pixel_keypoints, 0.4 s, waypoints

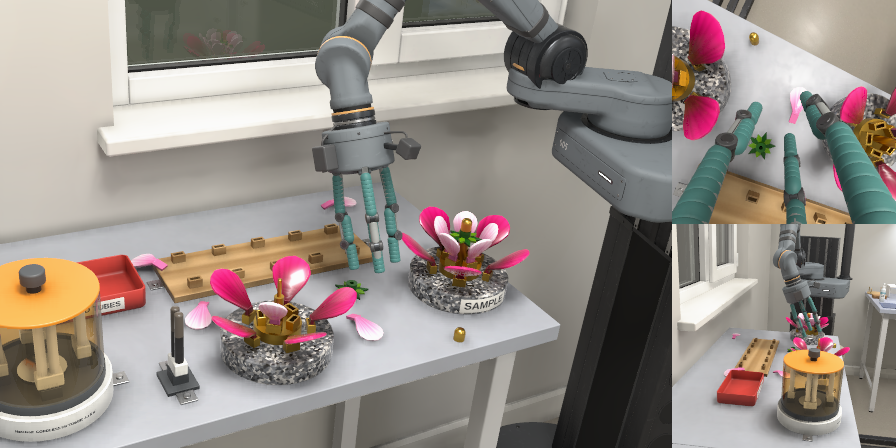R 59 52 1288, 16 98 14, 8 13 -99, 57. Base. Camera 746, 7 -88 -47

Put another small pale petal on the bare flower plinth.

R538439490532551492560564500
